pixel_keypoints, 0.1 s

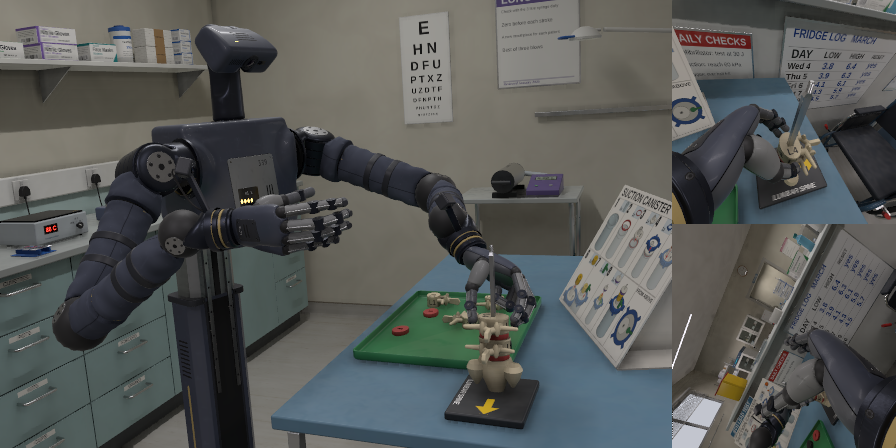R -18 -36 1018, 88 -30 35, 43 21 -88, 96, tips 15 -12 123, 21 106 124, 4 106 125, -13 107 122, -28 104 102. L 255 149 1110, -21 84 -50, -92 1 39, 51, tips 15 -13 125, 24 -80 125, 6 -78 125, -10 -42 56, -22 -42 51. Camera 492, -7 -98 -17

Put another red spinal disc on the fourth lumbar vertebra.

R412499500 L663541500633635501680638499t500502500i500498500m500497500r500502506l500502505
